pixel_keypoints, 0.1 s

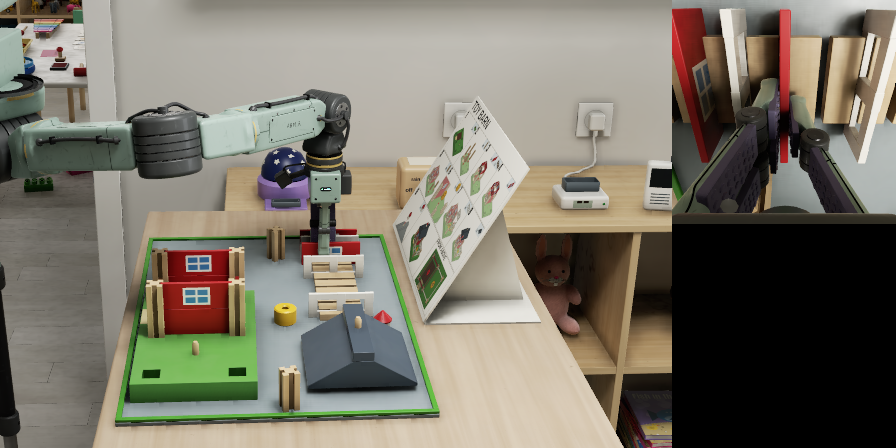R -22 37 1988, -1 93 37, 8 37 -93, 5. Base. Camera 815, 2 -93 -37

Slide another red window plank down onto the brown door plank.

R487429499486520497487528500 B500500500
